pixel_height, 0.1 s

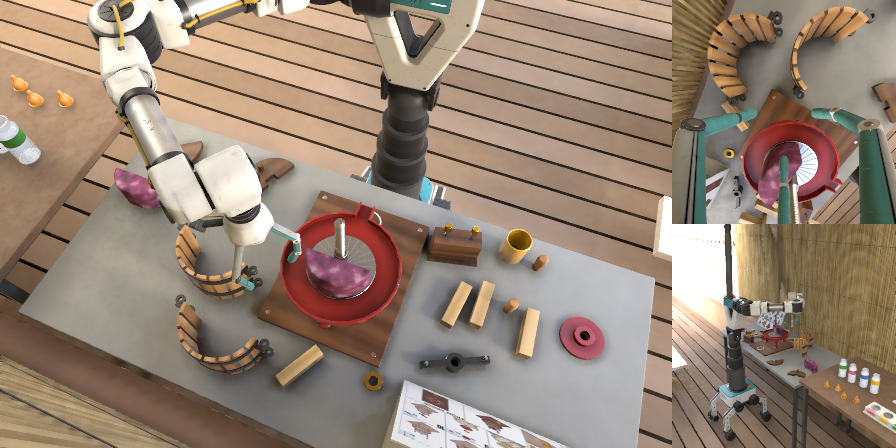R -161 868 393, 1 100 0, 40 0 92, 95, tips 0 -54 199, 47 27 200, -46 26 200. Base. Camera 1091, -2 88 48, 100 2 0

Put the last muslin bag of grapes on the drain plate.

R235241209500500501500t500500500i500500500m500500500 B500500500
